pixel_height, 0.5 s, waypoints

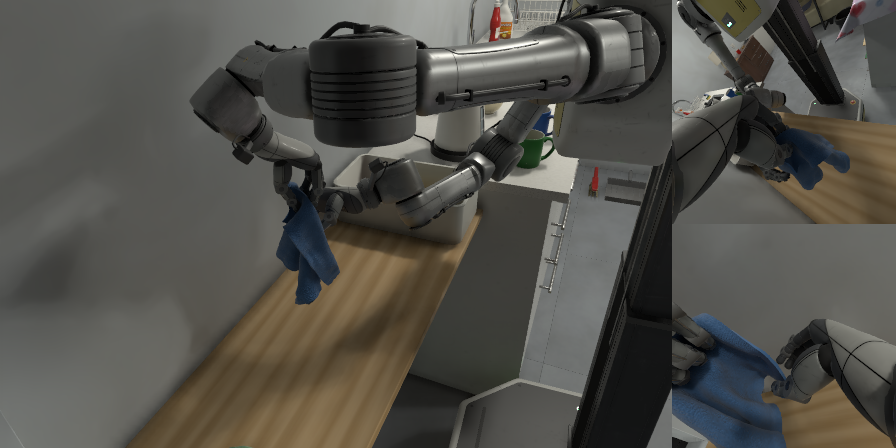R -106 569 863, -59 39 -70, -76 0 64, 28, tips 15 29 134, 25 73 136, 7 73 135, -11 74 131. L -95 465 795, -7 99 8, -92 -4 -39, 0, tips 18 -48 131, 27 -64 135, 6 -64 135, -11 -58 132. Camera 818, -3 54 84, 100 6 0

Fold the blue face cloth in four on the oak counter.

R299231250t500501500m500499500 L298204353t502477488i496520492m500510496r500499500
